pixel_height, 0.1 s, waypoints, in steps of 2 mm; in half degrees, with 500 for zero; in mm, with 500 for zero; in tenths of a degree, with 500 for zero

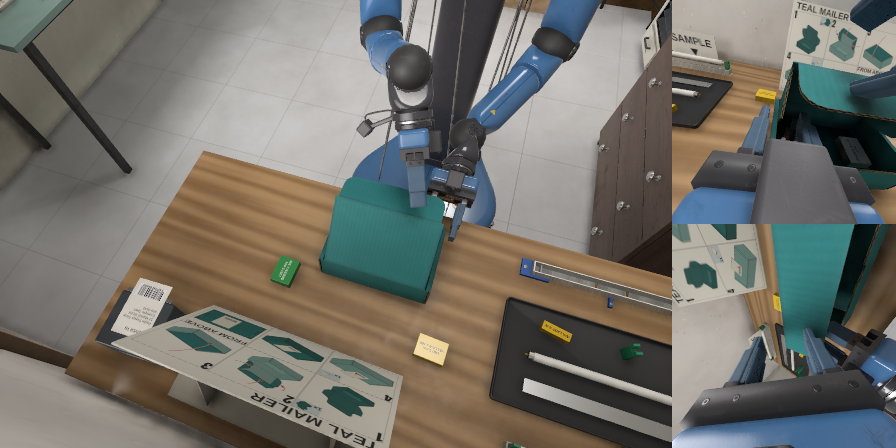R 116 668 421, 9 70 -71, 15 70 70, 53. L 169 767 401, -34 18 -92, -94 0 35, 40. Base. Camera 1680, -5 88 48, 100 5 0

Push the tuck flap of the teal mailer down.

R417195506499500500501 L442219461501500500500 B499500500
